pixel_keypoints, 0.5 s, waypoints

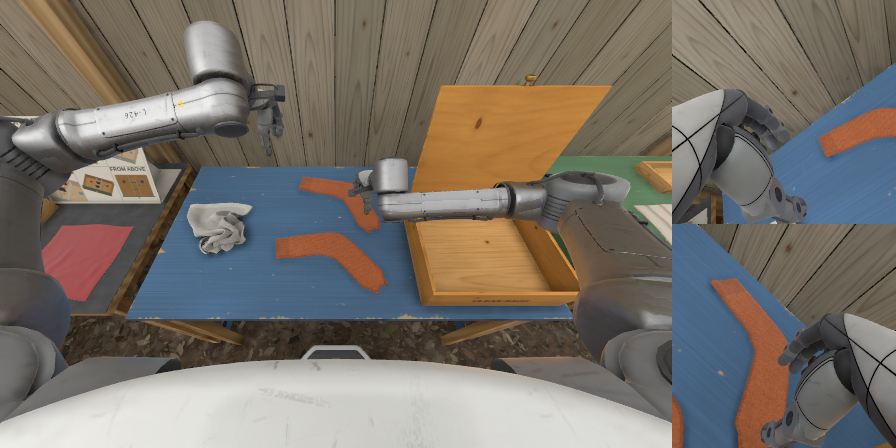R 85 -76 734, 0 57 82, -19 -81 56, 67, tips 12 9 134, 25 92 135, 6 92 135, -11 92 131. L -158 -212 565, 0 58 82, -5 82 -58, 65, tips 12 -10 134, 25 -91 136, 6 -91 135, -11 -92 131. Base. Head 0 55. Camera 686, 0 -57 -82

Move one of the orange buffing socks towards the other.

R531433534529482541525462518t502512500i500484500m500485500r500485500 L444343730449408714453389676t502489500i500514500m500515500r500515500 B500500500 E498500
